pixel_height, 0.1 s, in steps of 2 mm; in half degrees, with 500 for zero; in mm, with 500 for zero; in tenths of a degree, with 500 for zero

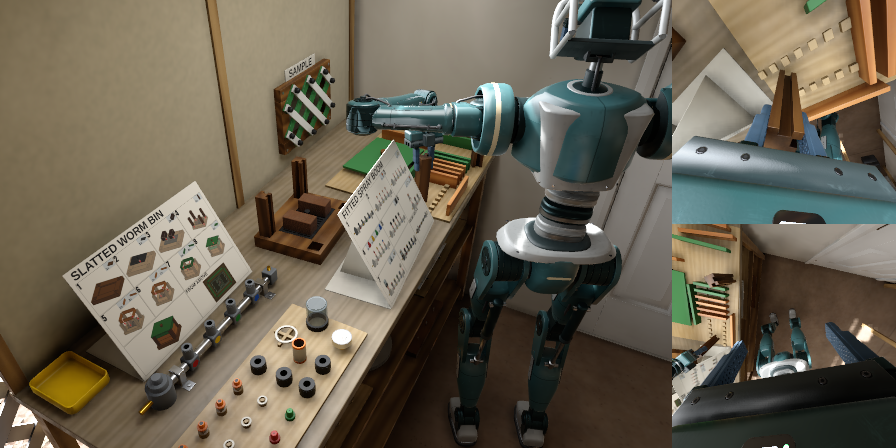R 729 503 1551, 0 100 0, 100 0 -7, 110. L 269 832 1435, 5 98 -17, 95 0 30, 36. Base. Camera 1835, -1 59 80, 100 1 0

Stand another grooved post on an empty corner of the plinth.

R582047666 L424153522500500500465 B500500500
